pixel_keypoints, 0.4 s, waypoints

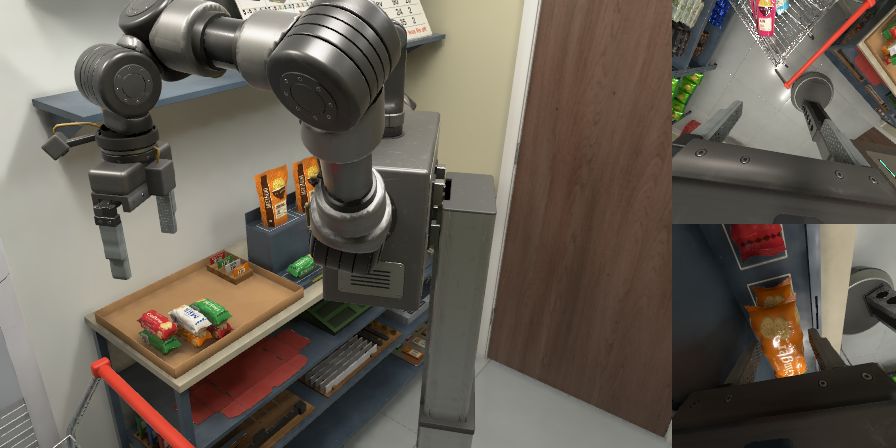R -7 41 1911, -14 95 29, 77 29 -57, 66. L -241 27 722, 0 89 45, 21 -44 87, 110. Base. Camera 1822, 0 -89 -45

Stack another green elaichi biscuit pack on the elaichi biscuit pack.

R502462497 L296396500 B500500500
